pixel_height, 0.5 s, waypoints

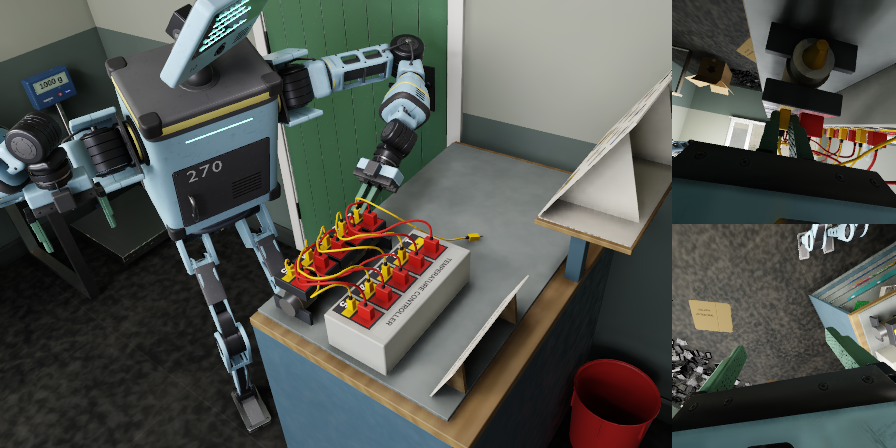R -567 626 872, 0 100 0, 85 0 52, 110. L -32 815 1127, -53 54 -65, 77 -1 -64, 14. Base. Camera 936, -7 60 80, 99 11 0

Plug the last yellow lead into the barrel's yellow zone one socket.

R079231310 L359208122500500500515 B500500500
